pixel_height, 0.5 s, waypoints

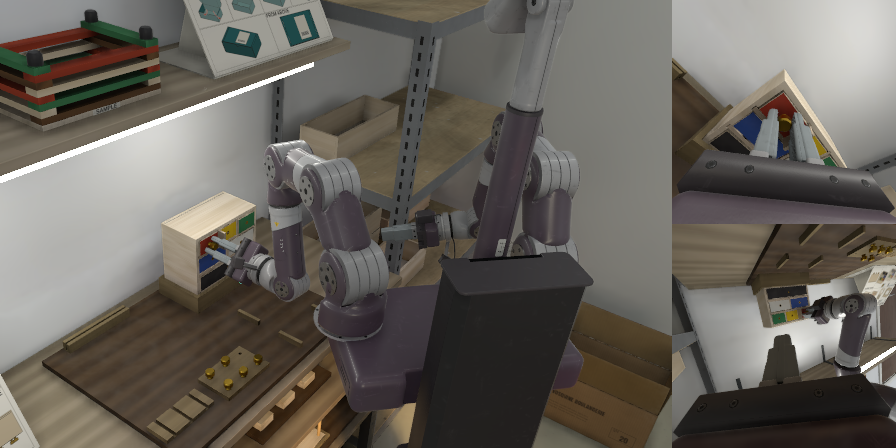R 190 831 1364, -97 26 5, -6 -1 -100, 0. L -213 855 1293, -83 0 56, 40 -69 60, 19. Base. Camera 1042, 4 51 86, 100 -8 0

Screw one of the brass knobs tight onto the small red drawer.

R386233211500500500501 L214246187452500533497 B500500500
